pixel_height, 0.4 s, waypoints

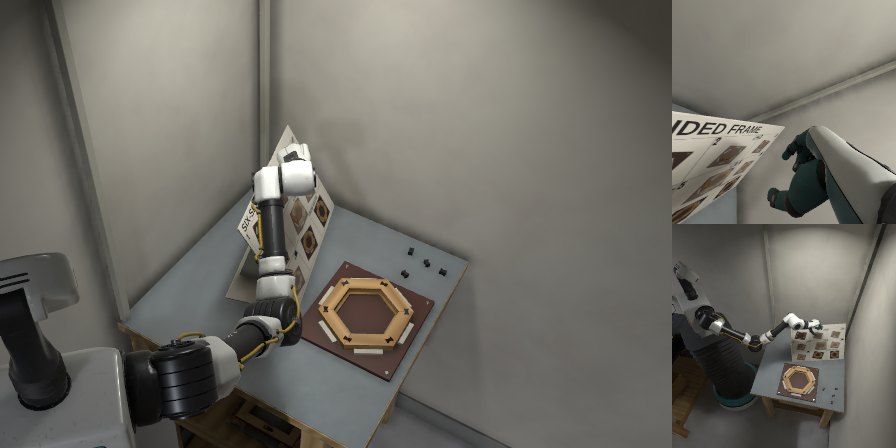R -12 1091 1277, 29 83 47, -45 -31 84, 28, tips 15 17 124, 15 77 125, 6 43 74, -10 40 66, -22 39 60. Base. Camera 1390, 5 70 71, 100 -7 0

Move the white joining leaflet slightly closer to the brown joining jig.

R283155330492461465500t500500500i500500500m500500500r500500500l500500500 B500500500
